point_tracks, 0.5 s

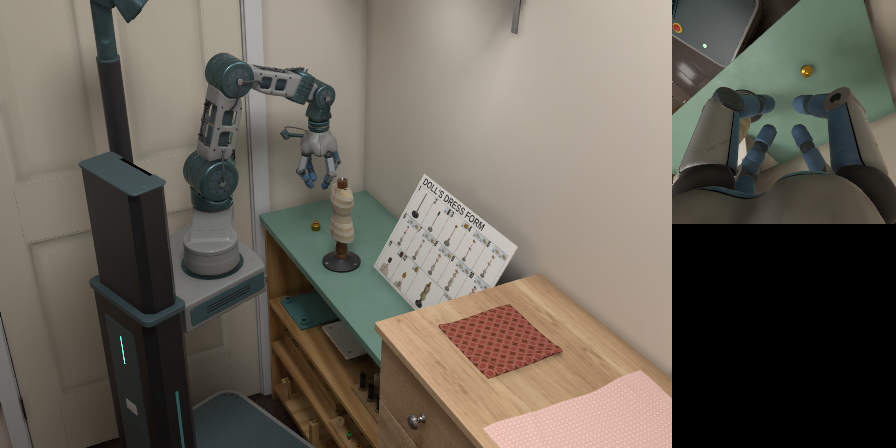R -49 -126 2407, -1 87 50, 81 -29 51, 37, tips 0 -28 157, 28 0 157, 0 28 157, -28 0 157. Base. Camera 1300, 0 -86 -50
0: (317.9, 140.6, 2.347)
1: (309.7, 181.6, 2.392)
2: (326.1, 176.4, 2.421)
3: (0.000, -0.028, 0.157)
4: (0.028, 0.000, 0.157)
5: (0.000, 0.028, 0.157)
6: (-0.028, 0.000, 0.157)
base: (0.000, 0.000, 0.000)

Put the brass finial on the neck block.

0: (314.5, 169.1, 2.448)
1: (311.3, 209.5, 2.485)
2: (318.6, 200.7, 2.532)
3: (0.000, -0.029, 0.157)
